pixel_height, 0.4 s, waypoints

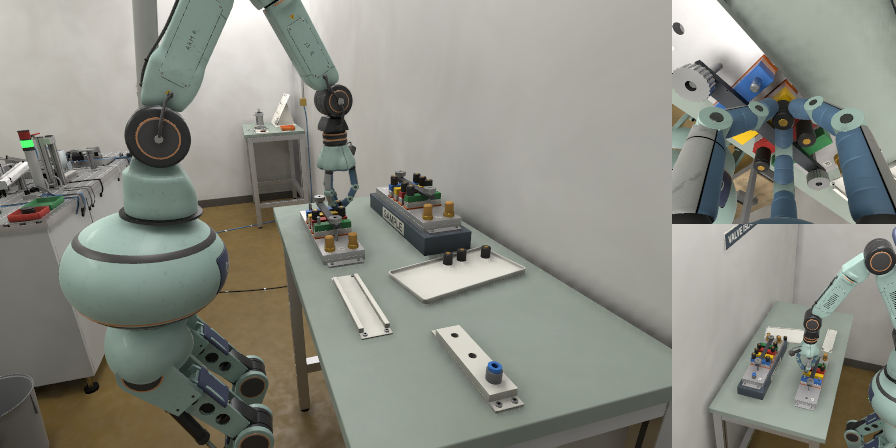R -7 306 974, 1 100 2, 54 2 -84, 14, tips 0 -14 146, 12 7 146, -15 8 146. Base. Camera 390, -2 35 94, 100 4 0

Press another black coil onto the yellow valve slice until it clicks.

R338205073500500500486t500512494i484492491m516490490 B500500500
